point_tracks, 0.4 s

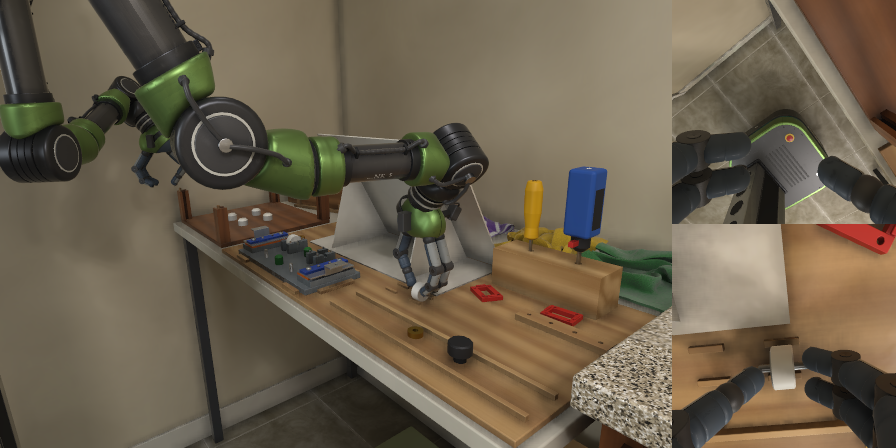R 146 101 787, 5 96 28, 57 20 -80, 26, tips 0 -22 146, 12 21 147, -12 21 146. L -440 -98 1163, 4 96 27, 99 -1 -12, 40, tips 0 29 129, 12 -28 131, -12 -28 131. Base. Camera 366, -5 -96 -28
0: (419.8, 214.3, 0.754)
1: (410.0, 277.1, 0.806)
2: (429.2, 285.1, 0.769)
3: (0.000, -0.022, 0.146)
4: (0.012, 0.021, 0.147)
5: (-0.012, 0.021, 0.146)
10: (156.2, 137.5, 1.131)
11: (174.4, 184.6, 1.160)
12: (152.3, 185.2, 1.167)
13: (0.000, 0.029, 0.129)
14: (0.012, -0.028, 0.131)
15: (-0.012, -0.028, 0.131)
base: (0.000, 0.000, 0.000)

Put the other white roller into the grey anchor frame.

0: (419.7, 214.4, 0.754)
1: (412.3, 278.1, 0.801)
2: (426.7, 284.2, 0.773)
3: (0.000, -0.016, 0.146)
4: (0.012, 0.014, 0.147)
5: (-0.012, 0.015, 0.146)
10: (156.1, 137.5, 1.130)
11: (174.3, 184.6, 1.160)
12: (152.3, 185.1, 1.167)
15: (-0.012, -0.027, 0.131)
